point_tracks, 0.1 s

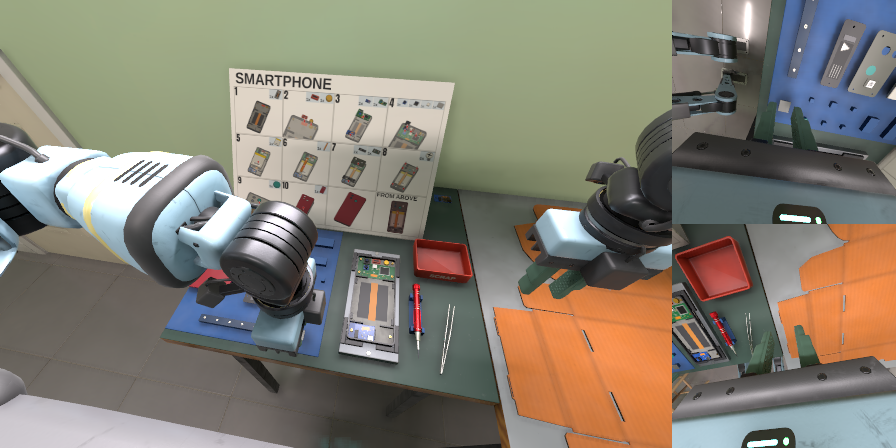R 284 85 358, 0 66 75, 99 13 -11, 30. L -60 162 403, 0 66 75, 17 -74 65, 22. Base. Head 9 49. Camera 443, 0 -66 -75
0: (612.9, 229.0, 0.268)
1: (523.2, 282.5, 0.361)
2: (562.4, 288.0, 0.355)
10: (284.8, 292.2, 0.313)
11: (299.6, 315.2, 0.417)
12: (292.4, 342.6, 0.389)
base: (0.000, 0.000, 0.000)
head: (0.152, 0.849)

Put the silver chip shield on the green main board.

10: (285.2, 293.4, 0.315)
11: (299.8, 315.9, 0.419)
12: (292.6, 343.3, 0.391)
